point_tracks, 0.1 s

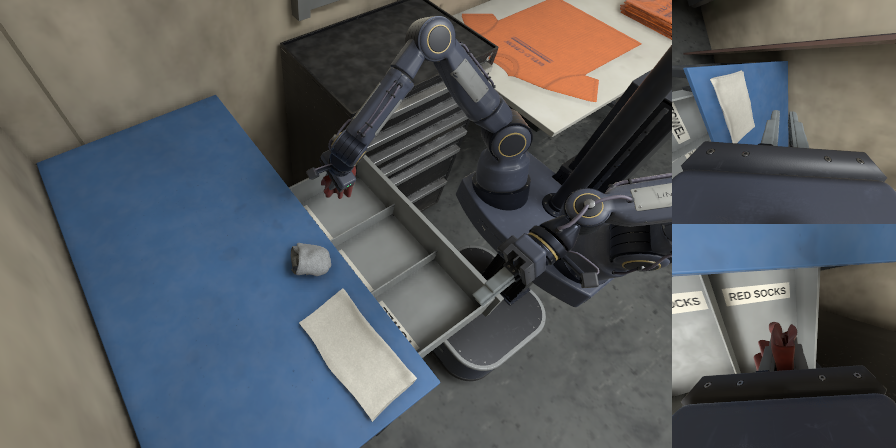R -16 -123 1193, -21 28 94, -52 -84 13, 14. L 259 128 707, -74 67 10, -43 -35 -84, 13. Base. Camera 1836, 2 -55 -83
0: (338.5, 165.2, 1.081)
1: (332.6, 186.6, 1.191)
2: (326.7, 177.2, 1.195)
10: (535.1, 250.9, 0.695)
11: (480.2, 293.8, 0.694)
12: (482.5, 297.4, 0.721)
base: (0.000, 0.000, 0.000)

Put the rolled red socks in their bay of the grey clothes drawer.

0: (335.4, 160.6, 1.132)
1: (327.7, 178.4, 1.244)
2: (323.3, 170.8, 1.246)
10: (535.0, 250.8, 0.695)
11: (480.1, 293.7, 0.694)
12: (482.4, 297.3, 0.721)
